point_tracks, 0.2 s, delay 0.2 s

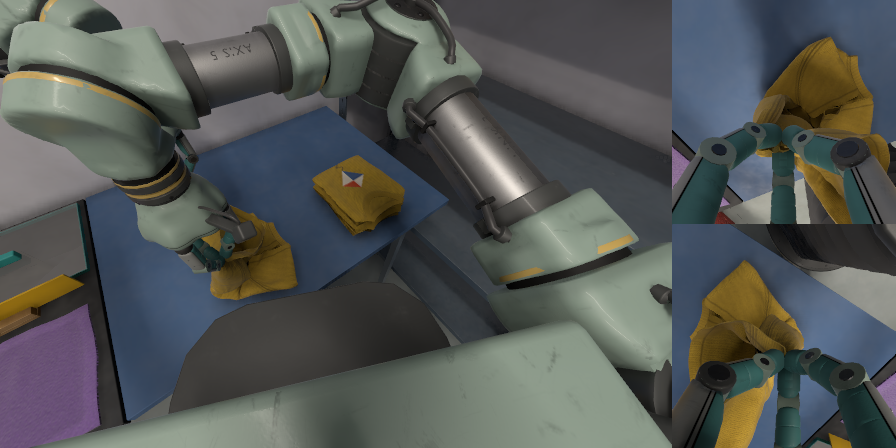R -180 46 376, 0 58 82, -80 49 -35, 0, tips 0 -8 147, 6 4 147, -3 7 145. L -295 -81 467, 0 58 82, 80 -49 34, 2, tips 0 7 147, 8 -5 148, -9 -6 146. Base. Head -12 54. Camera 550, 0 -58 -82
0: (176.5, 202.7, 0.278)
1: (224.0, 249.8, 0.379)
2: (211.4, 256.7, 0.372)
3: (0.000, -0.008, 0.147)
4: (0.006, 0.004, 0.147)
5: (-0.003, 0.007, 0.145)
10: (138.4, 123.3, 0.369)
11: (185.5, 178.2, 0.470)
12: (173.7, 183.1, 0.463)
13: (0.000, 0.007, 0.147)
14: (0.008, -0.005, 0.148)
15: (-0.009, -0.006, 0.146)
base: (0.000, 0.000, 0.000)
head: (-0.202, 0.950)

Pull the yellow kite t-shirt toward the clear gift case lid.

0: (169.9, 202.7, 0.273)
1: (230.4, 244.5, 0.380)
2: (195.2, 263.7, 0.361)
3: (0.000, 0.020, 0.128)
4: (-0.025, -0.015, 0.118)
5: (0.023, -0.013, 0.119)
10: (133.0, 121.8, 0.363)
11: (190.4, 174.2, 0.471)
12: (160.5, 186.5, 0.452)
13: (0.000, -0.020, 0.128)
14: (-0.025, 0.014, 0.118)
15: (0.023, 0.013, 0.119)
head: (-0.204, 0.950)
